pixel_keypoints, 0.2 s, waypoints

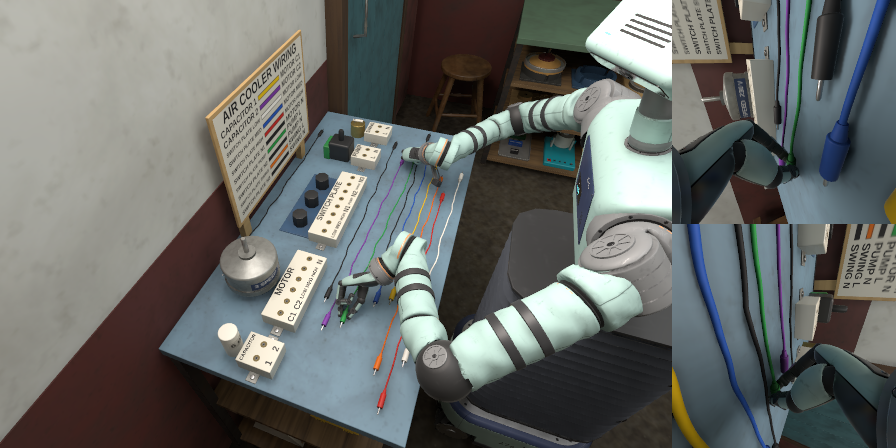R 247 -205 1283, 28 -1 96, -92 -27 26, 0, tips 9 30 105, 13 47 107, 6 37 54. L 23 203 914, -26 96 8, 93 27 -26, 0, tips 13 -32 104, 13 -51 107, 6 -37 55. Base. Camera 1581, -2 -68 -74

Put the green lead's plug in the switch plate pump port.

R572394500579404500573402500t505517494i504480492m500501500 L523558500514635500506631500t501487495i503518494m500500498 B500500500
